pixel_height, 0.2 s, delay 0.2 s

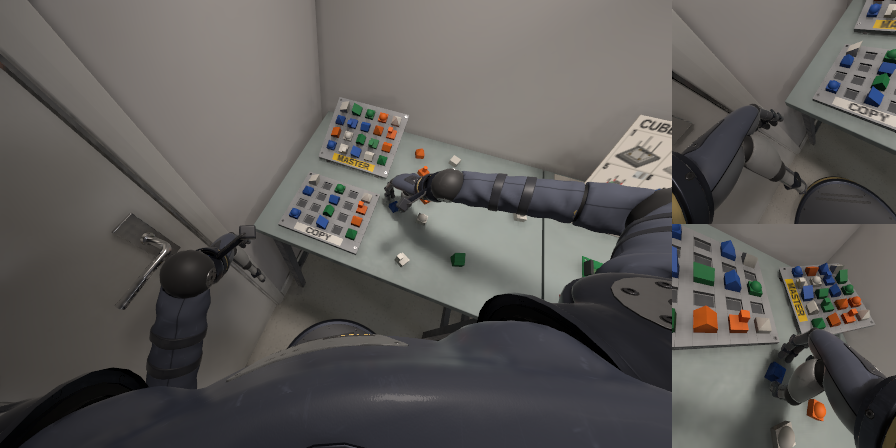R 185 621 414, 0 100 0, -48 0 88, 39, tips 15 20 124, 24 73 125, 6 74 125, -10 40 66, -22 39 59. L -204 560 209, 33 94 1, 52 -17 -84, 96, tips 15 12 123, 21 -106 124, 4 -106 125, -13 -107 122, -28 -104 102. Base. Camera 653, 0 88 48, 100 0 0

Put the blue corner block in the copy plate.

R394204020500500500489t500506500i500494500m500492500r499500500l500500500 L251258093 B500500500
